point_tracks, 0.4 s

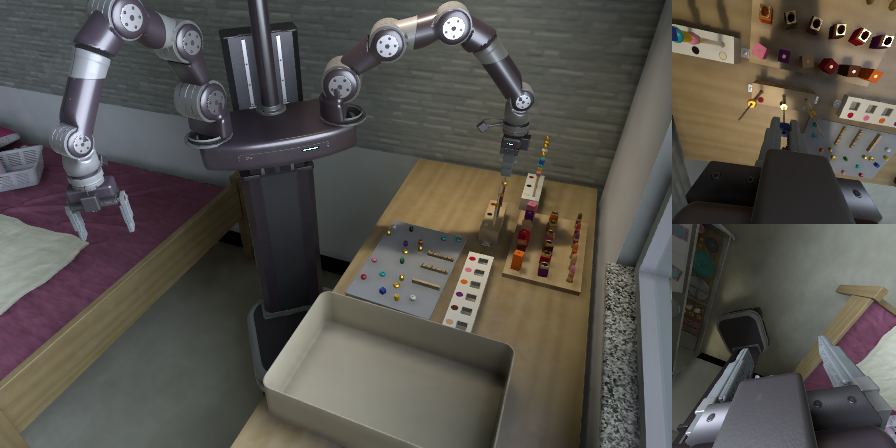R -526 11 1125, 4 80 59, -97 19 -18, 94. L 500 -158 1433, 4 81 59, -42 55 -72, 13. Base. Camera 951, -4 -81 -59
0: (88.3, 183.5, 1.054)
1: (132.0, 223.4, 1.135)
2: (79.8, 232.7, 1.115)
10: (513.0, 131.6, 1.362)
11: (504.9, 171.8, 1.421)
12: (506.8, 166.5, 1.445)
base: (0.000, 0.000, 0.000)

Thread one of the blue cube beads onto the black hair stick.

10: (512.4, 133.9, 1.367)
11: (504.8, 172.9, 1.430)
12: (506.0, 169.6, 1.445)
